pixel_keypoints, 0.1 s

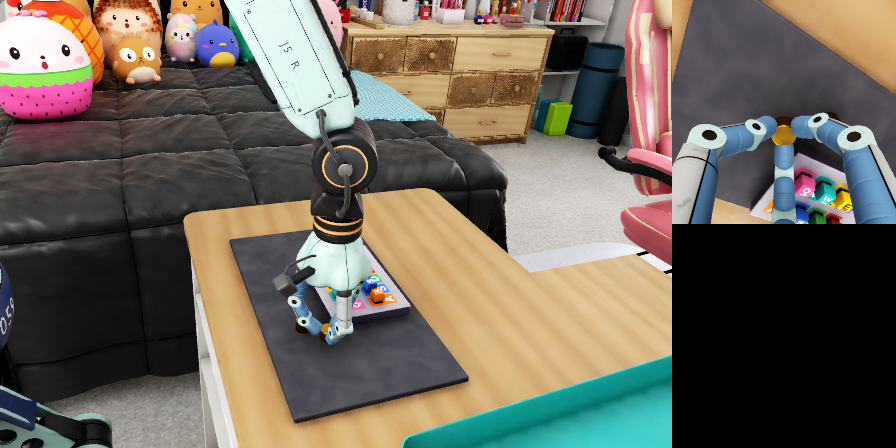R -10 140 726, -8 87 49, -35 -48 80, 14, tips 0 -15 145, 13 8 145, -13 8 145. Base. Camera 517, 7 -87 -49

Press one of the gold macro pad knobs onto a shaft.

R498495511494615519488603502t500520489i475485483m525485483
